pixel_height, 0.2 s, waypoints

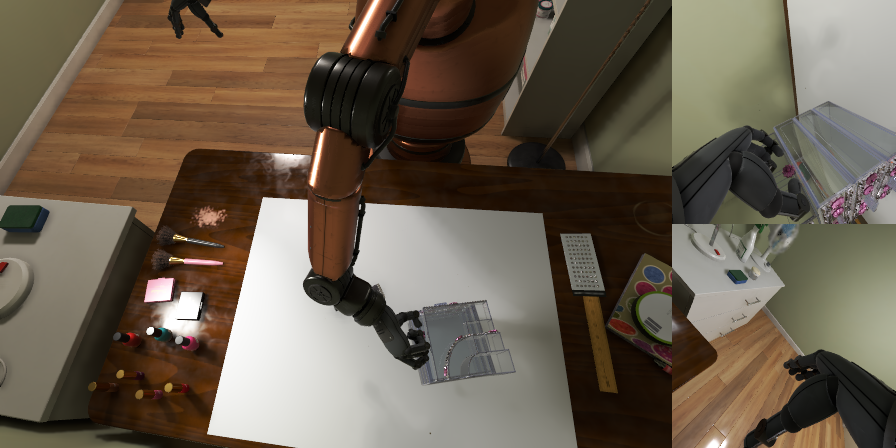R -363 513 756, 0 100 0, -99 0 14, 81, tips 13 -10 103, 18 89 104, 3 90 105, -11 90 102. L 102 690 102, 84 52 12, -14 0 99, 22, tips 14 -16 91, 13 -63 92, 5 -37 60, -8 -34 54. Camera 817, -8 89 44, 100 9 0

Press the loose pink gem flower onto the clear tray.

R198032304 L420336133498507503501t500500500i500500500m500500503r500500502
